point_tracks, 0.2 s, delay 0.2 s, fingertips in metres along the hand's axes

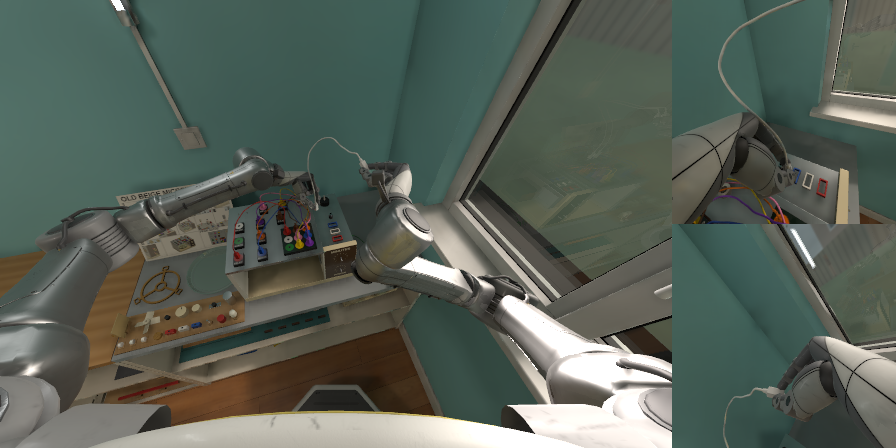R 76 -128 525, -53 -40 75, 82 -47 33, 0, tips 17 39 134, 18 62 135, 7 48 68, -11 47 60. L -69 -68 736, 42 77 48, -53 64 -55, 0, tips 17 -39 134, 17 -60 135, 7 -48 68, -11 -46 60. Base. Head 0 49. Camera 1635, 0 -66 -75
0: (407.1, 182.1, 0.435)
1: (364.2, 170.3, 0.522)
2: (370.8, 166.9, 0.528)
3 thumb: (0.017, 0.039, 0.134)
4 index: (0.018, 0.062, 0.135)
5 middle: (0.007, 0.048, 0.068)
6 ring: (-0.011, 0.047, 0.060)
10: (295.4, 170.2, 0.678)
11: (312.1, 204.2, 0.730)
12: (315.6, 200.6, 0.742)
13 thumb: (0.017, -0.039, 0.134)
14 index: (0.017, -0.060, 0.135)
15 middle: (0.007, -0.048, 0.068)
16 ring: (-0.011, -0.046, 0.060)
base: (0.000, 0.000, 0.000)
head: (0.001, 0.850)

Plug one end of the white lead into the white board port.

0: (392.6, 230.7, 0.465)
1: (356.3, 209.7, 0.553)
2: (363.0, 206.7, 0.559)
3 thumb: (0.016, 0.052, 0.130)
4 index: (0.019, 0.049, 0.131)
5 middle: (0.007, 0.049, 0.068)
10: (274.9, 177.5, 0.662)
11: (293.6, 211.6, 0.715)
12: (297.4, 207.7, 0.726)
13 thumb: (0.019, -0.068, 0.121)
14 index: (0.023, -0.032, 0.121)
16 ring: (-0.011, -0.045, 0.061)
head: (-0.001, 0.850)
